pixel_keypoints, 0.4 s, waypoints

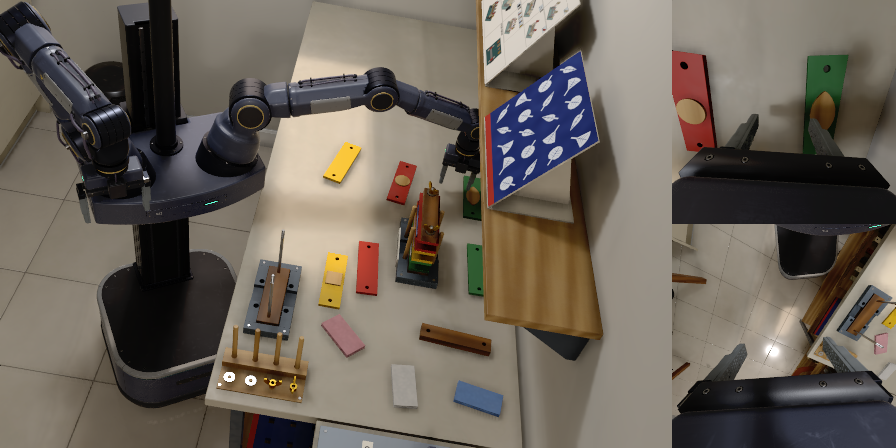R -454 -29 1543, -13 68 72, 90 -22 37, 110. L 358 -125 2233, -13 68 72, 96 26 -7, 72. Base. Camera 1535, 13 -68 -72

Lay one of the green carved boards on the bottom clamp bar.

R277414500250488500313468500 L632392498631439498615434498 B500500499
